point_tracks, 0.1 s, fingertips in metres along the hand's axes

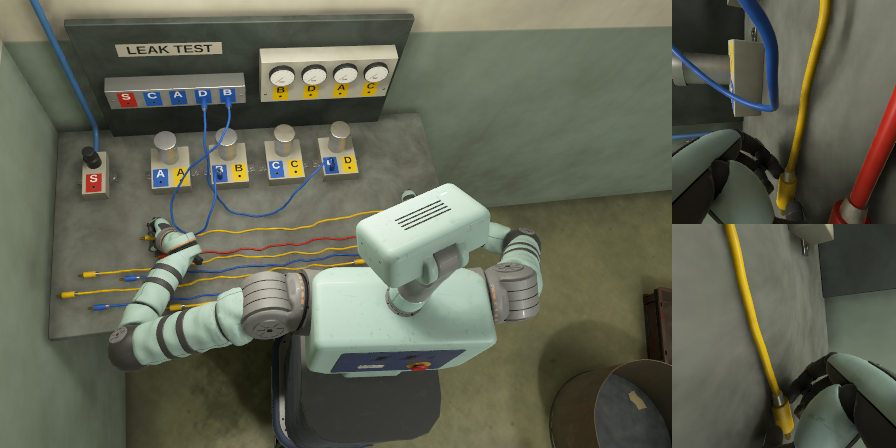R 238 -50 1544, 43 27 86, -20 -90 38, 15, tips 14 20 90, 14 58 91, 5 37 62. L -501 39 1388, -72 37 58, 15 91 -39, 14, tips 14 -21 91, 14 -58 91, 6 -36 63. Base. Camera 1340, 14 -41 -90
0: (401.8, 193.5, 1.440)
1: (416.1, 211.6, 1.537)
2: (413.1, 201.3, 1.550)
3 thumb: (0.014, 0.020, 0.090)
4 index: (0.014, 0.058, 0.091)
5 middle: (0.005, 0.037, 0.062)
10: (172.6, 220.8, 1.318)
11: (148.5, 243.2, 1.381)
12: (148.4, 231.6, 1.394)
13 thumb: (0.014, -0.021, 0.091)
14 index: (0.014, -0.058, 0.091)
15 middle: (0.006, -0.036, 0.063)
base: (0.000, 0.000, 0.000)

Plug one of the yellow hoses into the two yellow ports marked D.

0: (401.8, 193.1, 1.440)
1: (415.8, 210.5, 1.538)
2: (413.4, 202.2, 1.549)
3 thumb: (0.015, 0.025, 0.090)
4 index: (0.015, 0.054, 0.091)
10: (172.7, 220.6, 1.318)
11: (148.6, 242.0, 1.383)
12: (148.4, 232.4, 1.393)
13 thumb: (0.014, -0.025, 0.091)
14 index: (0.014, -0.053, 0.092)
